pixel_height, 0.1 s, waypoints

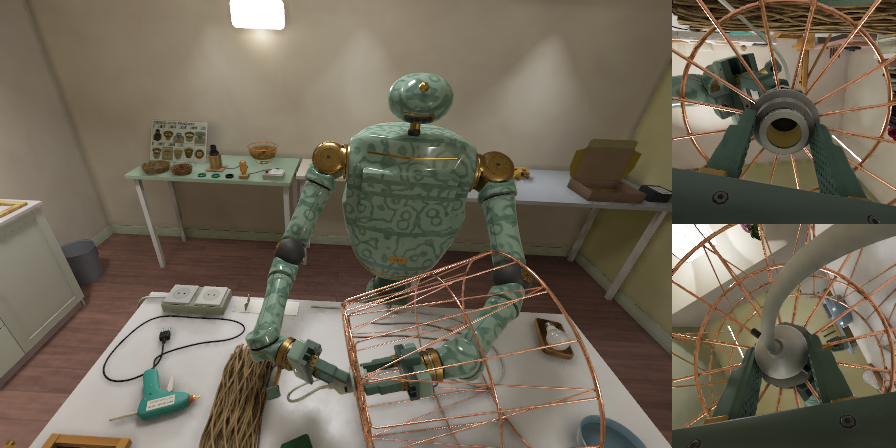R 38 630 415, 89 1 -45, 11 96 24, 38. L 90 623 417, -98 15 -13, 10 -21 -97, 48. Base. Camera 794, 2 51 86, 100 -3 0

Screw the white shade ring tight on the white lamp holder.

R342380165501504500462 L367378171446507491496 B500500500
